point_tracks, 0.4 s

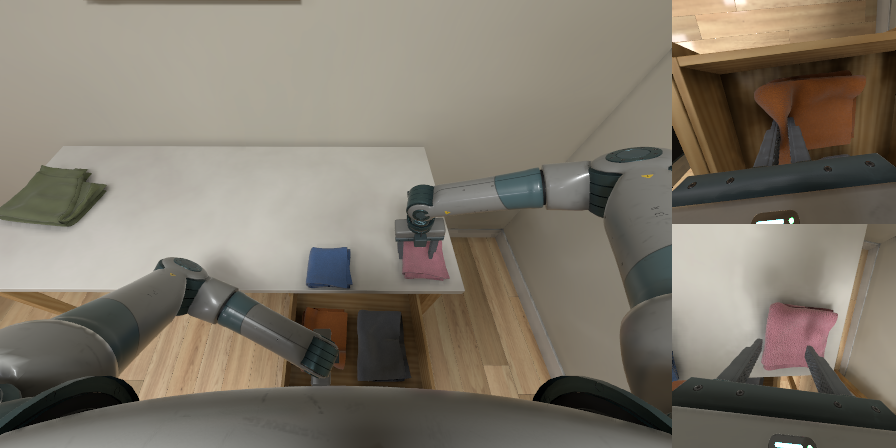R 254 97 842, 17 57 80, 98 -4 -18, 80. L -37 406 807, 0 46 89, 0 -89 46, 14. Base. Head 0 55. Camera 1628, 0 -57 -82
0: (417.3, 233.0, 0.746)
1: (398.5, 253.5, 0.852)
2: (430.8, 252.9, 0.833)
10: (321.1, 355.5, 0.700)
11: (323.0, 349.6, 0.814)
12: (322.7, 362.2, 0.799)
base: (0.000, 0.000, 0.000)
head: (0.000, 0.961)

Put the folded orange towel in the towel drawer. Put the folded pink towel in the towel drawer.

0: (417.3, 232.9, 0.746)
1: (398.5, 253.5, 0.852)
2: (430.8, 252.9, 0.833)
10: (321.1, 357.3, 0.706)
11: (323.0, 353.0, 0.818)
12: (322.8, 363.1, 0.805)
head: (0.000, 0.959)
